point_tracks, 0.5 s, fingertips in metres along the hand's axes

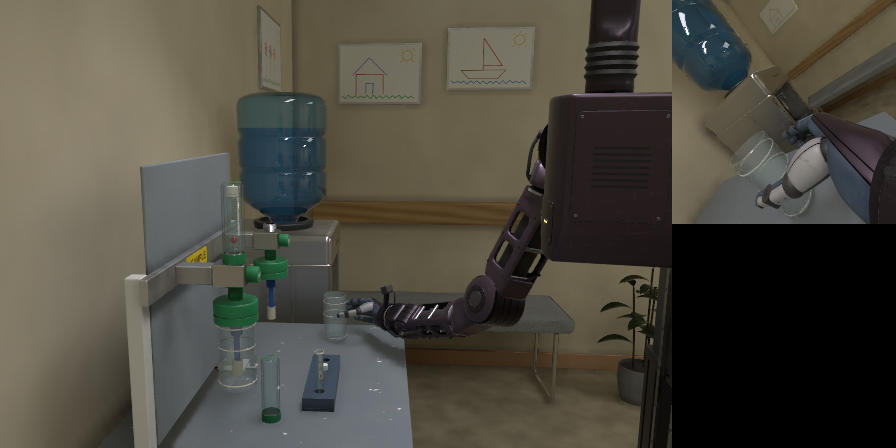R 24 211 1419, -95 12 28, 26 -16 95, 73, tips 13 -4 104, 18 82 106, 3 82 105, -10 83 102, -23 81 89. Base. Camera 519, 0 -99 -16
0: (392.4, 304.4, 1.385)
1: (340.0, 314.3, 1.374)
2: (349.2, 302.9, 1.463)
3 thumb: (0.013, -0.004, 0.104)
4 index: (0.018, 0.082, 0.106)
5 middle: (0.003, 0.082, 0.105)
6 ring: (-0.010, 0.083, 0.102)
7 little: (-0.023, 0.081, 0.089)
base: (0.000, 0.000, 0.000)

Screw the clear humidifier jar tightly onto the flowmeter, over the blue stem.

0: (382.4, 305.2, 1.391)
1: (331.2, 314.0, 1.389)
2: (339.1, 304.9, 1.461)
3 thumb: (0.013, 0.007, 0.105)
4 index: (0.018, 0.076, 0.106)
5 middle: (0.003, 0.072, 0.105)
6 ring: (-0.010, 0.072, 0.102)
7 little: (-0.023, 0.071, 0.092)
